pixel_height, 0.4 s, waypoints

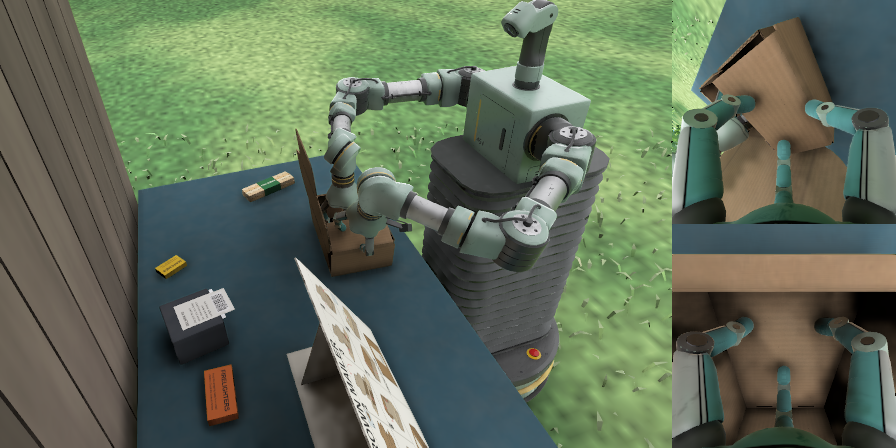R -4 836 1079, 0 100 0, 96 0 -28, 78, tips 0 -47 147, 40 23 146, -41 23 146. L 33 737 927, -13 85 51, 20 53 -83, 65, tips 0 35 143, 38 -23 146, -37 -21 145. Base. Camera 853, -2 61 79, 100 3 0

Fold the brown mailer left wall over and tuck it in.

R344230003502500501511t500500500i508501501m491505501 L357241076465500491508t500509504i500502501m499499501 B499500500
